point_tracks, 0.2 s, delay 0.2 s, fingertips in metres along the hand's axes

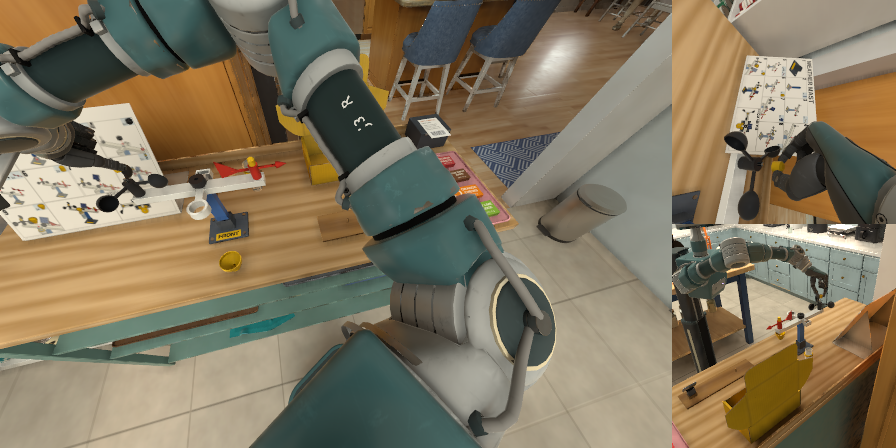R -444 -118 444, 15 7 99, -95 -27 17, 4, tips 15 33 124, 16 59 125, 7 45 63, -10 43 56, -22 42 51. Base. Head -44 56. Camera 560, 0 -56 -83
0: (17.4, 136.1, 0.326)
1: (115.9, 165.0, 0.442)
2: (106.5, 162.3, 0.446)
3 thumb: (0.015, 0.033, 0.124)
4 index: (0.016, 0.059, 0.125)
5 middle: (0.007, 0.045, 0.063)
6 ring: (-0.010, 0.043, 0.056)
7 little: (-0.022, 0.042, 0.051)
base: (0.000, 0.000, 0.000)
head: (-0.759, 0.975)

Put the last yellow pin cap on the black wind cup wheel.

0: (22.0, 139.1, 0.331)
1: (117.6, 166.8, 0.447)
2: (109.8, 164.5, 0.451)
3 thumb: (0.017, 0.043, 0.121)
4 index: (0.017, 0.049, 0.122)
6 ring: (-0.011, 0.042, 0.056)
base: (0.000, 0.000, 0.001)
head: (-0.757, 0.975)
